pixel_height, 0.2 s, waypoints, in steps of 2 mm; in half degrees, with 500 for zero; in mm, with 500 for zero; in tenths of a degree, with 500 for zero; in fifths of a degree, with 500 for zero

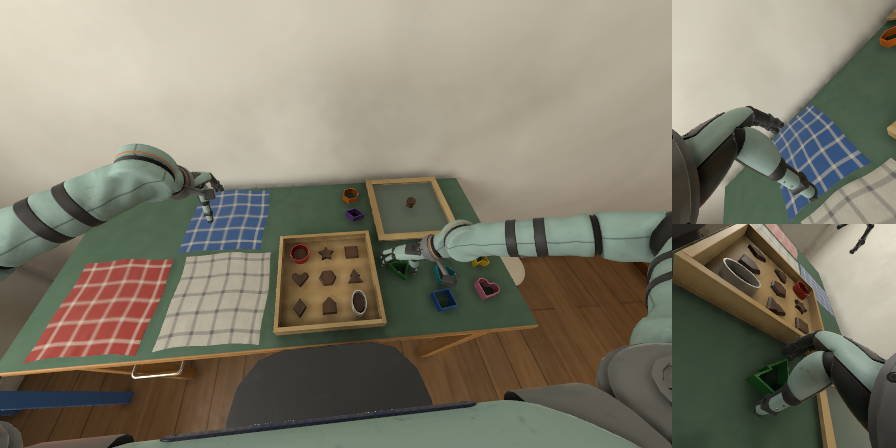R 181 602 289, 0 100 0, -94 0 34, 72, tips 13 -3 105, 18 81 105, 4 81 105. L -292 425 373, 0 100 0, 9 0 -100, 81, tips 13 10 103, 18 -89 104, 3 -90 105. Base. Head -5 50. Camera 1423, 0 81 59, 100 -1 0

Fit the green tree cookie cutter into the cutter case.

R398266411500501500499t500500500i500499500m500499500 L214202499 B500500500
